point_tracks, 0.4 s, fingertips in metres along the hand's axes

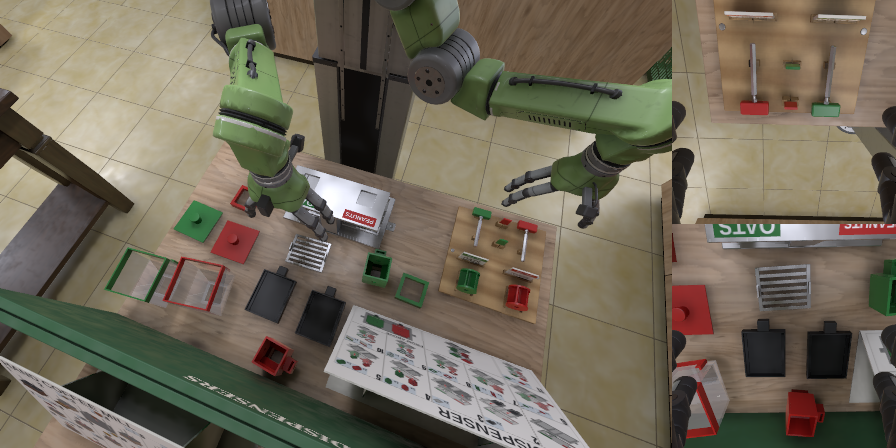R -87 -16 593, 3 40 91, 94 30 -17, 126, tips 18 -74 147, 18 74 147, -18 74 147, -18 -74 147. L 431 -39 644, 3 40 92, -94 -30 17, 126, tips 18 74 147, 18 -74 147, -18 -74 147, -18 74 147. Base. Camera 1575, -4 -40 -91
0: (276.1, 181.4, 0.484)
1: (254.5, 203.4, 0.605)
2: (325.3, 226.3, 0.581)
3 thumb: (0.018, -0.074, 0.147)
4 index: (0.018, 0.074, 0.147)
5 middle: (-0.018, 0.074, 0.147)
6 ring: (-0.018, -0.074, 0.147)
10: (585.9, 171.7, 0.534)
11: (508.5, 193.7, 0.657)
12: (583.3, 214.5, 0.632)
13 thumb: (0.018, 0.074, 0.147)
14 index: (0.018, -0.074, 0.147)
15 middle: (-0.018, -0.074, 0.147)
16 ring: (-0.018, 0.074, 0.147)
base: (0.000, 0.000, 0.000)

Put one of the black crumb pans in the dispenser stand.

0: (273.3, 188.7, 0.500)
1: (255.6, 208.5, 0.624)
2: (321.7, 231.8, 0.596)
3 thumb: (0.018, -0.067, 0.147)
4 index: (0.018, 0.067, 0.147)
5 middle: (-0.018, 0.067, 0.147)
6 ring: (-0.018, -0.067, 0.147)
10: (585.7, 170.6, 0.535)
11: (508.4, 192.9, 0.657)
12: (583.2, 213.6, 0.632)
